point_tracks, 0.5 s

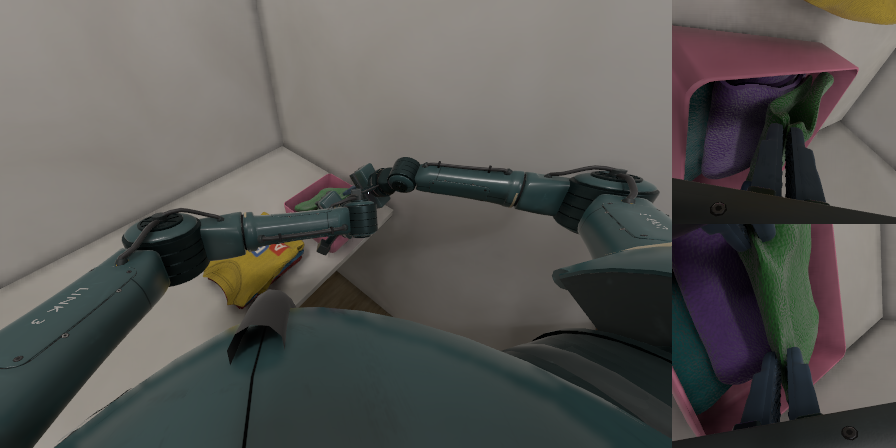R 38 -86 667, -54 10 83, -53 -81 -25, 8. L -26 -30 616, -35 -9 93, -61 -73 -30, 5. Base. Head -14 50. Camera 1333, 0 -64 -77
0: (375.8, 184.2, 0.567)
1: (350.2, 197.9, 0.671)
2: (345.4, 190.1, 0.664)
10: (341.9, 214.5, 0.504)
11: (322.7, 208.6, 0.612)
12: (328.4, 215.4, 0.619)
base: (0.000, 0.000, 0.000)
head: (-0.247, 0.871)

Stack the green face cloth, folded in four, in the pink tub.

0: (380.9, 190.5, 0.569)
1: (354.5, 202.7, 0.672)
2: (350.2, 195.7, 0.666)
10: (347.7, 221.7, 0.506)
11: (327.4, 214.8, 0.614)
12: (332.8, 221.3, 0.621)
